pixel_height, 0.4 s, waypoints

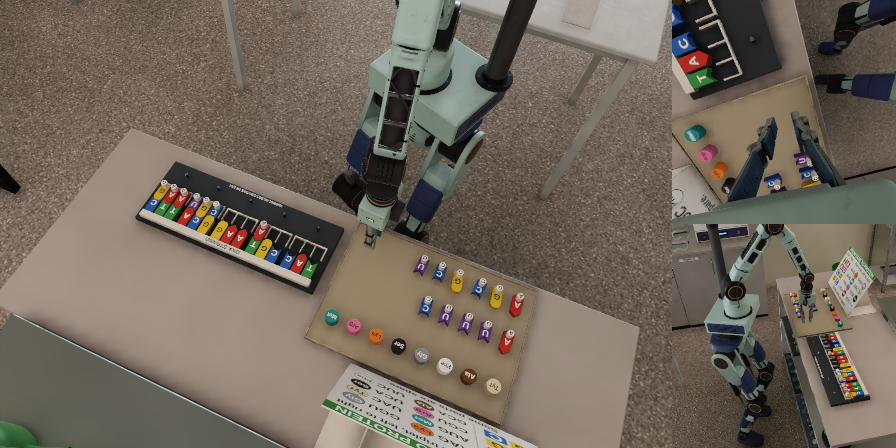R 109 1102 583, 0 100 0, 46 0 89, 28. Base. Camera 1188, 2 87 49, 100 -2 0

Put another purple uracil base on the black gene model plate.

R426250079500500500500 B500500500
